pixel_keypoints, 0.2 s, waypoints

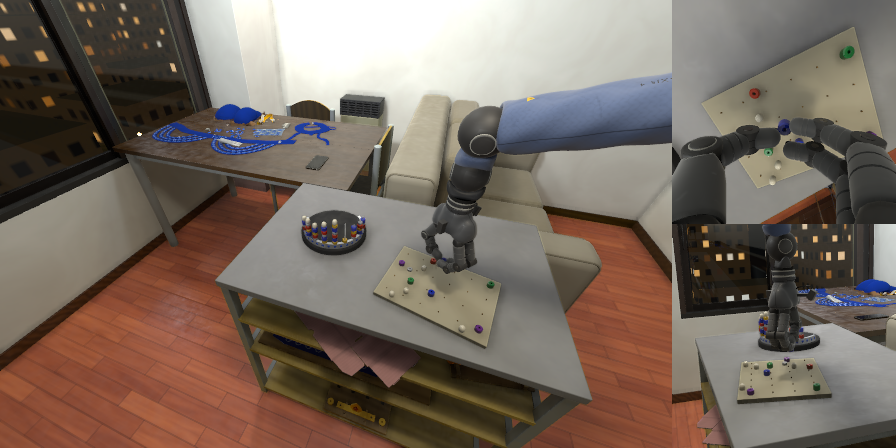R 281 100 746, 1 78 63, 48 55 -69, 6, tips 0 -16 159, 15 16 161, -15 10 158. Base. Camera 624, 0 -79 -61

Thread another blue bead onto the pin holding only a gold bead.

R595486511583536506588542513t500505498i500494497m500501500
